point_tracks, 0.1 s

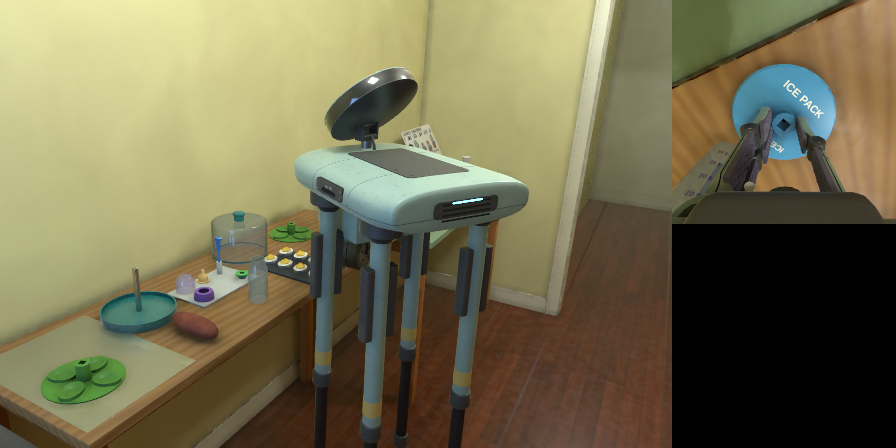R 85 -22 2256, -3 94 33, 61 28 -74, 31. Base. Camera 755, 3 -94 -33
0: (357.3, 189.0, 2.216)
1: (352.0, 215.9, 2.275)
2: (360.0, 219.3, 2.238)
base: (0.000, 0.000, 0.000)

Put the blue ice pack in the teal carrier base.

0: (357.4, 184.4, 2.210)
1: (352.8, 211.8, 2.265)
2: (359.4, 214.6, 2.234)
